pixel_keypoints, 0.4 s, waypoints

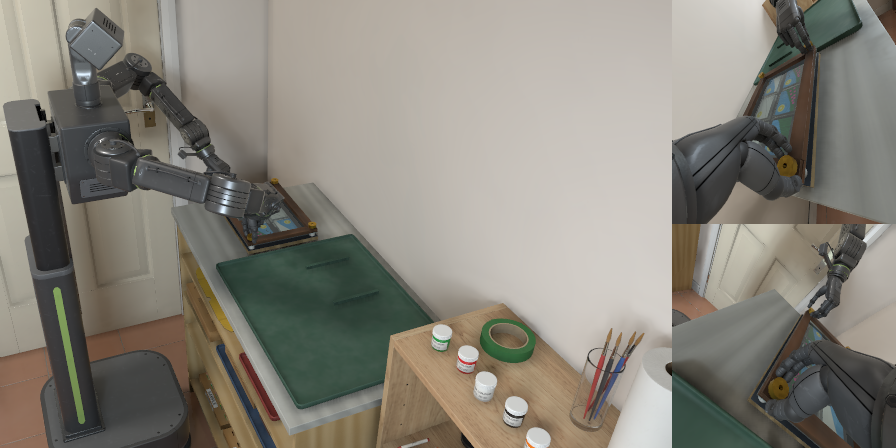R -252 35 2031, -5 86 51, -45 -48 75, 31, tips 13 18 105, 20 61 106, 6 61 105, -9 34 55, -18 32 50. L -391 -115 2260, -7 85 52, -91 -27 32, 30, tips 12 -18 104, 20 -61 105, 5 -60 105, -8 -34 55, -18 -33 49. Base. Camera 2000, 6 -85 -52

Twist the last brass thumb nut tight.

R415464500424518507405514493t500499500i500500500m500500500r500500500l501500500 L381397501377447494388445509t500500499i500500500m500500500r500500500l500500501 B500500500
